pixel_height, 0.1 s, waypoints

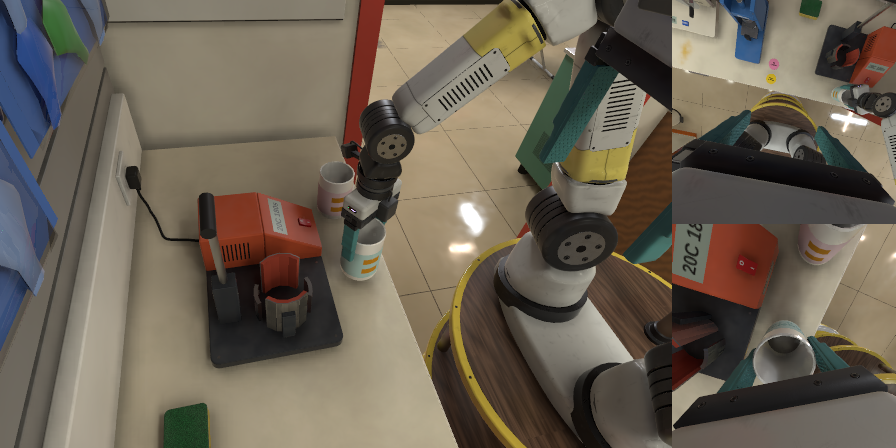R 109 634 541, 0 100 0, 67 0 74, 80. L 244 228 263, 0 100 0, -24 0 97, 110. Camera 739, 6 73 68, 100 -9 0

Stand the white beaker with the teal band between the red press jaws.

R353216195500522500495 L596193510500500500500
